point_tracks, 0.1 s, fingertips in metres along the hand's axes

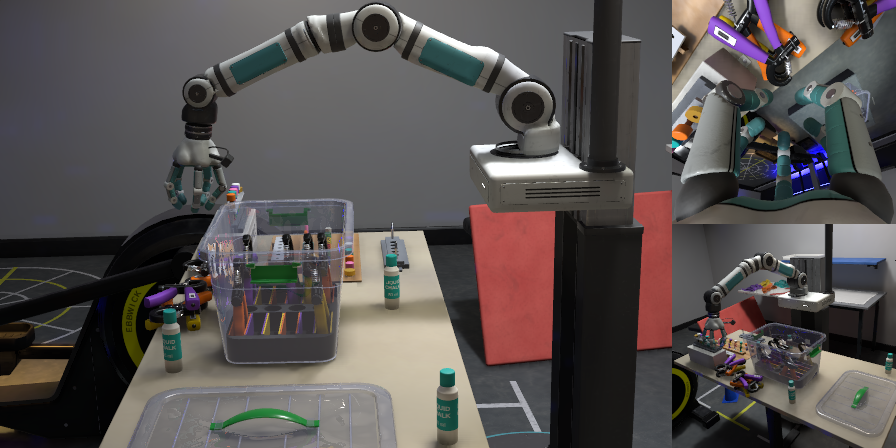R -320 -48 2221, -11 96 27, -99 -12 4, 52, tips 0 -34 146, 32 -11 146, 20 28 146, -20 27 147, -32 -11 147. Base. Camera 718, -3 -97 -26
0: (196.1, 149.2, 2.188)
1: (208.4, 203.4, 2.219)
2: (176.7, 199.5, 2.222)
3 thumb: (0.000, -0.034, 0.146)
4 index: (0.032, -0.011, 0.146)
5 middle: (0.020, 0.028, 0.146)
6 ring: (-0.020, 0.027, 0.147)
7 little: (-0.032, -0.011, 0.147)
base: (0.000, 0.000, 0.000)

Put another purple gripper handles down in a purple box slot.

0: (195.8, 151.4, 2.190)
1: (208.1, 205.5, 2.221)
2: (176.2, 201.6, 2.224)
4 index: (0.033, -0.011, 0.146)
7 little: (-0.032, -0.011, 0.146)
